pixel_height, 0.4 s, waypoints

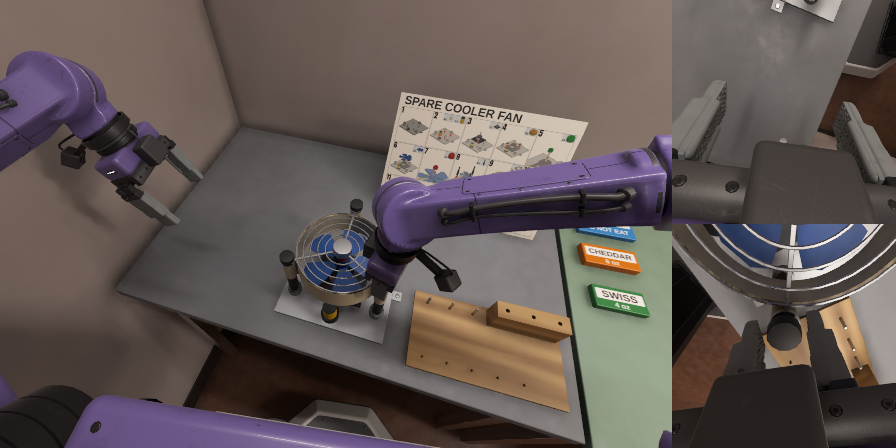R 90 512 241, 0 100 0, 53 0 85, 38. L -274 406 357, 37 93 -4, -12 0 -99, 94. Base. Head 8 54. Camera 680, 0 81 59, 100 0 0

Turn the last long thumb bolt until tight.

R384282166500379500500 L180195274500500500501 B500500500
